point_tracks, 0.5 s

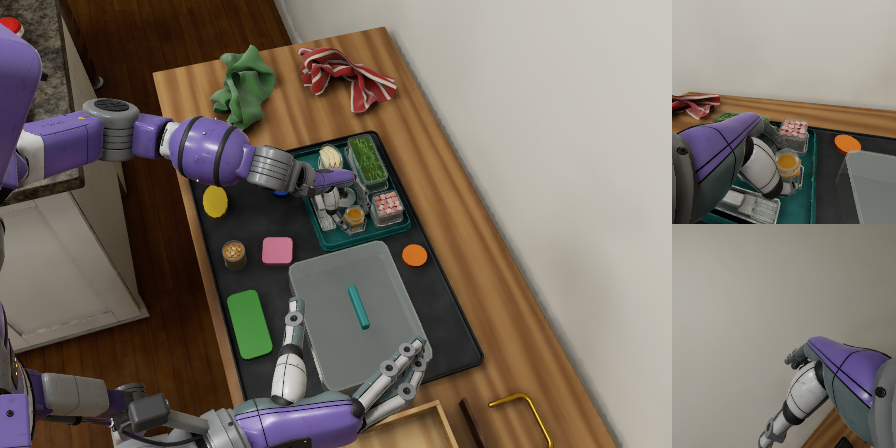R 17 97 552, 37 -70 61, 93 29 -23, 96, tips 15 -12 123, 21 106 124, 4 106 125, -13 107 122. L 34 -17 1187, 37 74 57, -65 64 -40, 35, tips 15 -22 124, 24 -72 125, 6 -72 125, -10 -43 56. Base. Camera 1897, 4 -53 -85
0: (300.8, 448.7, 0.479)
1: (296.0, 307.7, 0.565)
2: (413.1, 349.4, 0.539)
3: (0.015, -0.012, 0.123)
4: (0.021, 0.106, 0.124)
5: (0.004, 0.106, 0.125)
6: (-0.013, 0.107, 0.122)
10: (329.5, 166.9, 1.119)
11: (343.1, 223.3, 1.176)
12: (360.8, 205.8, 1.198)
13: (0.015, -0.022, 0.124)
14: (0.024, -0.072, 0.125)
15: (0.006, -0.072, 0.125)
16: (-0.010, -0.043, 0.056)
base: (0.000, 0.000, 0.000)

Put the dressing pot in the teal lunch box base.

0: (300.9, 448.8, 0.479)
1: (296.0, 307.8, 0.566)
2: (413.1, 349.4, 0.539)
10: (329.3, 167.4, 1.120)
11: (341.2, 225.3, 1.175)
12: (362.1, 204.7, 1.201)
13: (0.015, -0.016, 0.125)
14: (0.024, -0.078, 0.125)
15: (0.006, -0.078, 0.125)
